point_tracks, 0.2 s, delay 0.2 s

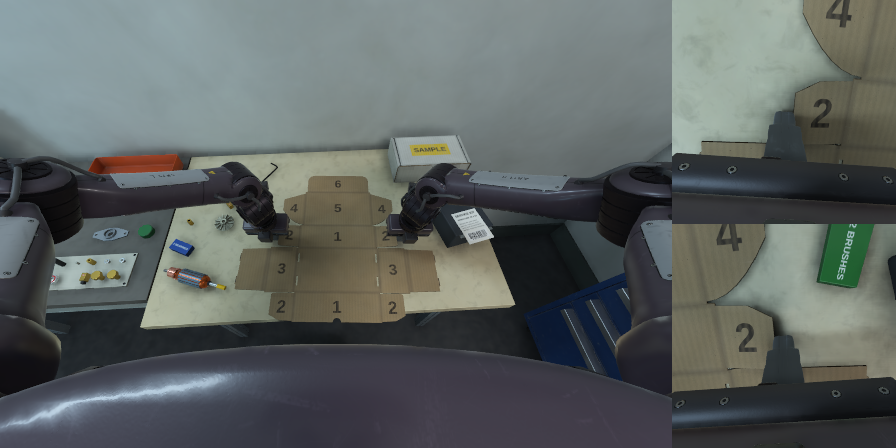R 191 39 800, 0 36 93, 100 0 0, 0. L -181 36 802, 0 36 93, 100 2 -1, 0. Base. Head 0 58. Camera 1503, 0 -52 -85
0: (410.1, 221.1, 0.688)
1: (396.2, 236.1, 0.800)
2: (403.0, 236.1, 0.800)
10: (263.8, 219.9, 0.691)
11: (277.2, 235.1, 0.802)
12: (270.5, 235.0, 0.802)
base: (0.000, 0.000, 0.000)
head: (0.000, 1.014)

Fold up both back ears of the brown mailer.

0: (409.2, 213.8, 0.663)
1: (391.0, 230.5, 0.773)
2: (397.9, 230.8, 0.775)
10: (264.5, 212.9, 0.666)
11: (282.5, 229.7, 0.775)
12: (275.7, 229.9, 0.777)
head: (-0.002, 1.013)
